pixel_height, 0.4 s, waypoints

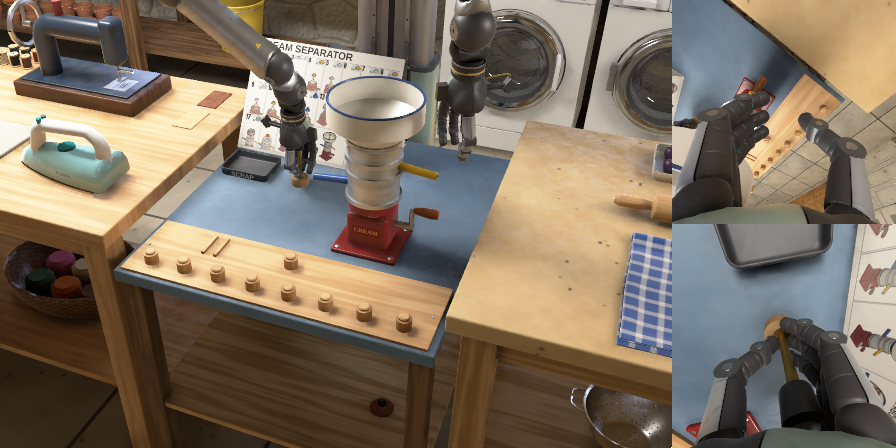R -98 973 1620, 6 99 13, 45 -14 88, 7, tips 0 -14 145, 23 5 146, 0 10 148, -23 7 147. L 227 697 1244, 0 100 7, 15 7 -99, 34, tips 0 26 145, 23 -25 147, 0 -25 147, -23 -25 147. Base. Camera 1010, 0 58 82, 100 1 0

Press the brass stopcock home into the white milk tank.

R299167037500500500493t500511494i500493497m500492496r500495497 L465152296493500499499t500500500i500500500m500500500r500500499 B500500500
